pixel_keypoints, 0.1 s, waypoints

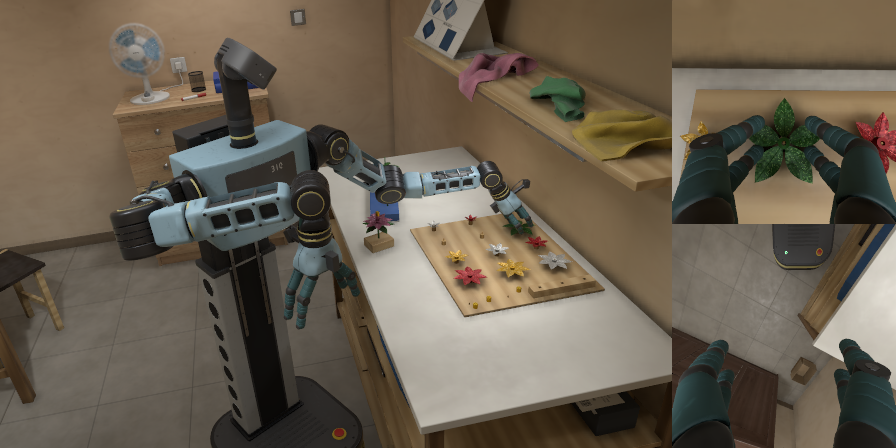R -25 144 1046, 8 87 48, 76 -37 53, 112, tips 19 -66 131, 19 66 131, -19 66 131, -19 -66 131. L 592 -4 1801, 59 65 48, 18 47 -87, 41, tips 19 29 131, 19 -28 131, -19 -31 131, -19 31 131. Base. Camera 956, -8 -87 -48

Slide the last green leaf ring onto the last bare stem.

R479532500 L666456498688501495678486500t500500500i500500500m500502500r500498501 B500500500
